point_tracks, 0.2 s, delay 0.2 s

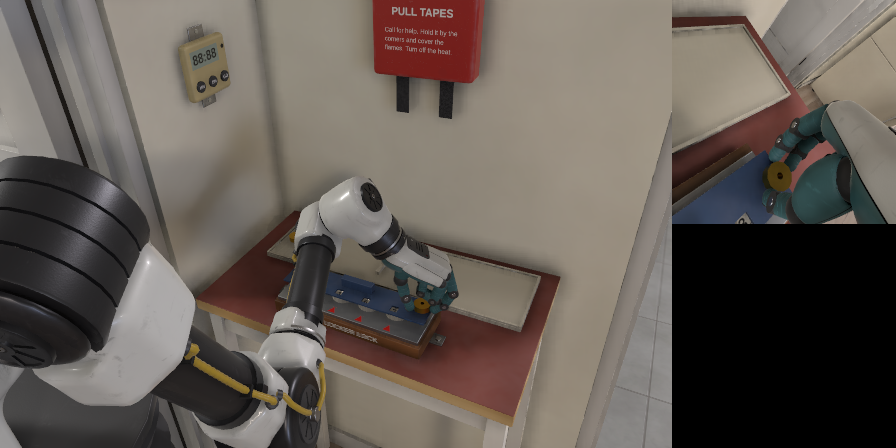R 141 127 877, 6 84 54, 100 -3 -6, 24, tips 14 26 125, 24 65 126, 5 64 125, -10 42 56, -22 42 51. Base. Camera 1525, -6 -84 -54
0: (424.4, 240.7, 0.812)
1: (408.8, 301.8, 0.878)
2: (436.0, 301.1, 0.875)
3: (0.014, 0.026, 0.125)
4: (0.024, 0.065, 0.126)
5: (0.005, 0.064, 0.125)
6: (-0.010, 0.042, 0.056)
7: (-0.022, 0.042, 0.051)
base: (0.000, 0.000, 0.000)

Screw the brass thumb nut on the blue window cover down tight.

0: (424.6, 241.2, 0.810)
1: (412.5, 311.7, 0.858)
2: (432.0, 292.3, 0.894)
3: (0.015, 0.020, 0.124)
4: (0.024, 0.073, 0.125)
5: (0.006, 0.072, 0.125)
6: (-0.010, 0.040, 0.063)
7: (-0.021, 0.040, 0.057)
base: (0.000, 0.000, 0.001)
